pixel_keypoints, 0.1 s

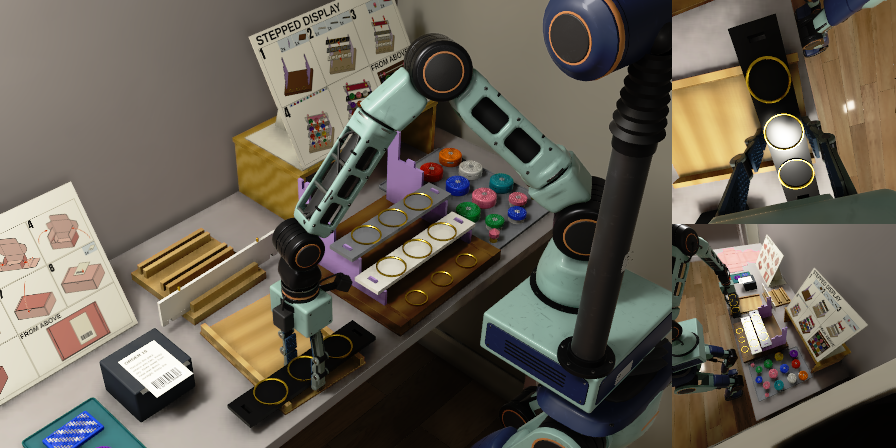R -57 256 1597, 1 80 61, 69 43 -58, 60. Base. Camera 1206, -1 -79 -61

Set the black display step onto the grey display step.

R465627493454687492481718495
